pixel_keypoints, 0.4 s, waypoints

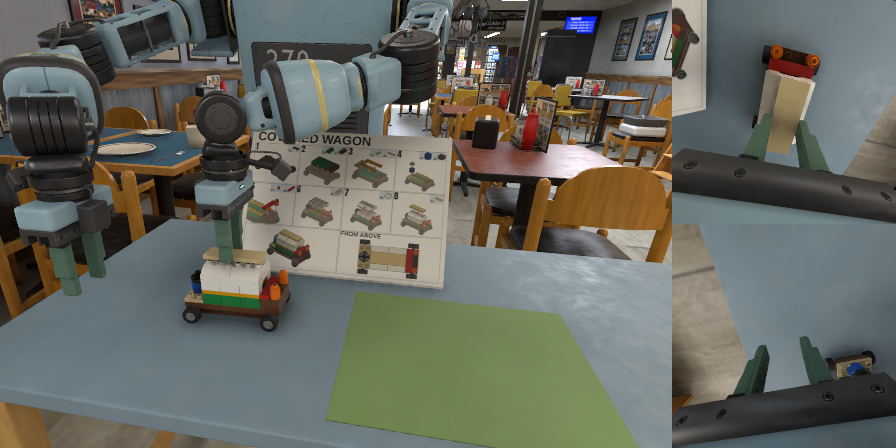R -352 75 560, -3 93 37, 13 -36 92, 40. L -169 41 643, -2 93 36, -13 35 -93, 31. Base. Camera 401, 2 -93 -37

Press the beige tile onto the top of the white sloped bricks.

R231456500 L392434510395545532400536488 B500500500
